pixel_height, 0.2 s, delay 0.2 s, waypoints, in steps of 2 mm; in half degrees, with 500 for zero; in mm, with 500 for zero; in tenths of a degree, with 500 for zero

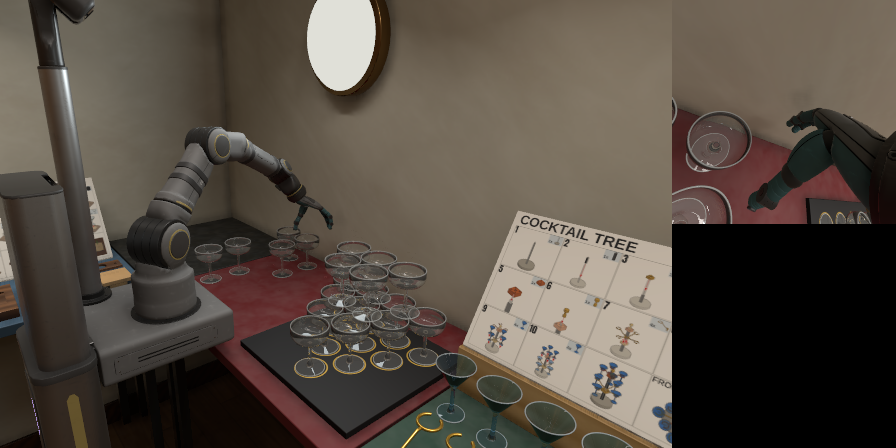R -69 465 1394, -1 100 0, 97 1 25, 81, tips 13 -16 100, 18 95 101, 3 96 102. Base. Camera 1447, 0 31 95, 100 -2 0

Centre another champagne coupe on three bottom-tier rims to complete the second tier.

R306228477500501499500t500500500i500500500m500500500 B501501500
